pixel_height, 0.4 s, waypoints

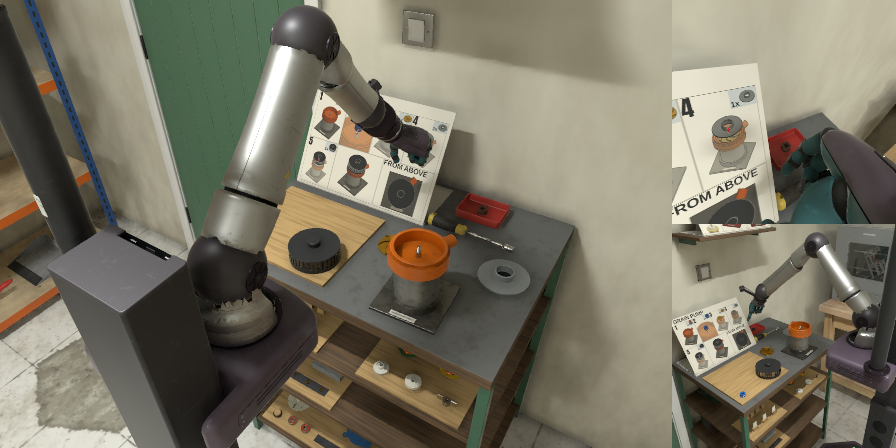R 153 695 1136, -2 92 39, 100 -1 6, 31, tips 15 15 124, 15 78 125, 6 43 74, -10 40 66, -22 39 60. Base. Camera 896, -2 62 79, 100 4 0

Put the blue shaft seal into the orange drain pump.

R345170181495492500500t500500500i500500500m500500500l501500499 B500500500
